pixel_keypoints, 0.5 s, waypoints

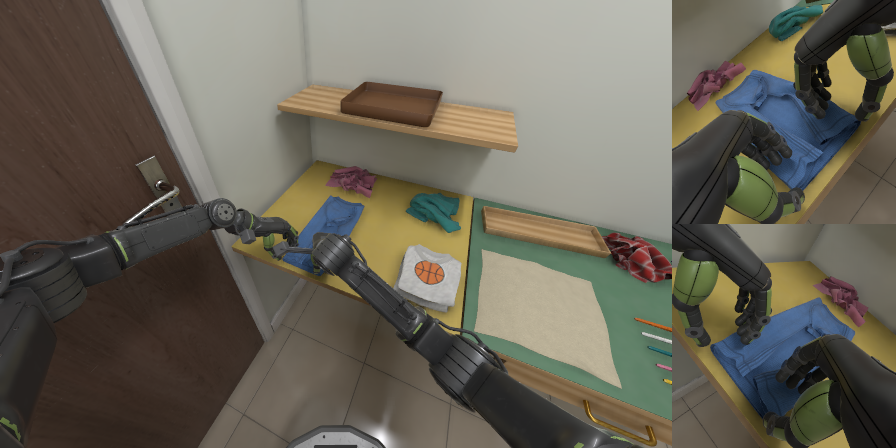R -53 104 697, -17 65 74, 0 -75 66, 35, tips 15 22 124, 21 71 125, 4 72 125, -13 72 122, -28 73 109. L -144 78 727, 19 76 62, -74 52 -42, 34, tips 15 -22 124, 21 -72 125, 4 -71 125, -12 -72 121, -28 -74 109. Base. Head 0 44. Camera 602, 0 -72 -69

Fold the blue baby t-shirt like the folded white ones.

R487525528480578521482549527t500500500i501500500m500500500r500500500l500500500 L438501527443556522461538527t500500500l500500500 B500500500 E500500
